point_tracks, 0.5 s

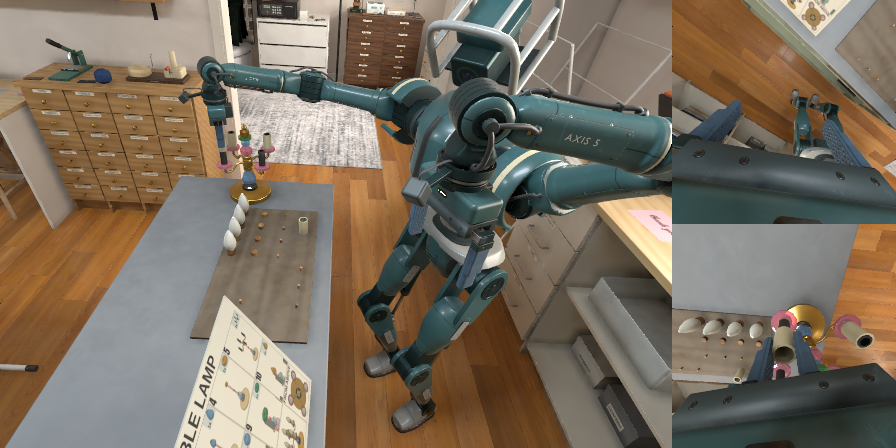R -352 -254 1153, -5 79 61, -29 -60 74, 26. L 150 39 549, -6 78 62, -40 -58 71, 110. Base. Camera 763, 5 -78 -62
0: (214.2, 101.3, 1.079)
1: (220.3, 143.3, 1.136)
2: (219.3, 136.7, 1.170)
10: (459.5, 179.3, 0.474)
11: (413.7, 223.7, 0.594)
12: (467.0, 280.8, 0.503)
base: (0.000, 0.000, 0.000)

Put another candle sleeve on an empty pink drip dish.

0: (214.5, 103.9, 1.084)
1: (220.4, 143.7, 1.150)
2: (219.9, 140.8, 1.165)
10: (459.4, 179.4, 0.474)
11: (413.6, 223.8, 0.594)
12: (467.0, 280.9, 0.503)
